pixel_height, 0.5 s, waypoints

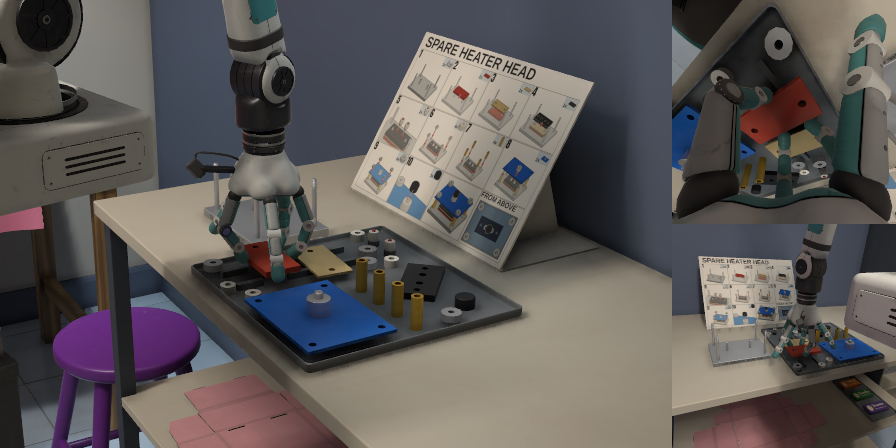R -95 605 1481, 0 100 0, 87 0 50, 56, tips 0 -35 146, 102 -33 139, 21 30 146, -21 30 146, -104 -33 137. Base. Camera 645, 0 36 93, 100 -1 0

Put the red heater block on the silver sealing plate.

R264186118500498500486t500513495i492503504m495489496r505490496l512504507 B500500500
